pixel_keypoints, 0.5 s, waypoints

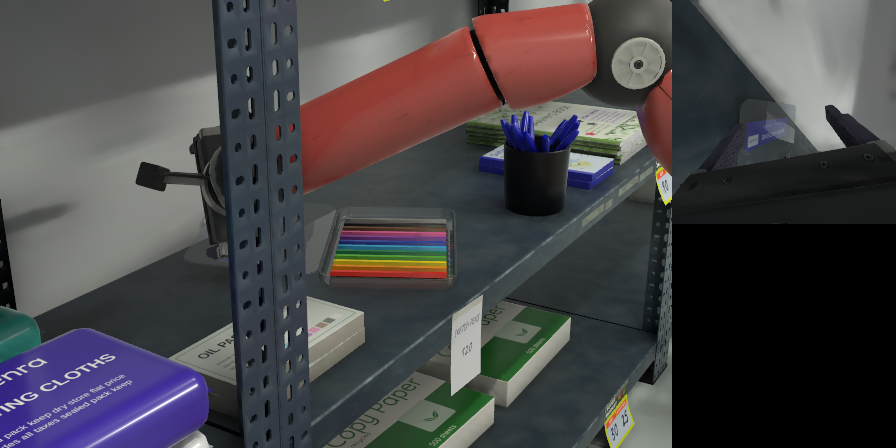R -147 -28 1113, -32 9 94, -17 -98 4, 110. Camera 469, -2 -94 -34

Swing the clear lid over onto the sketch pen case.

R384500521376584524362421518
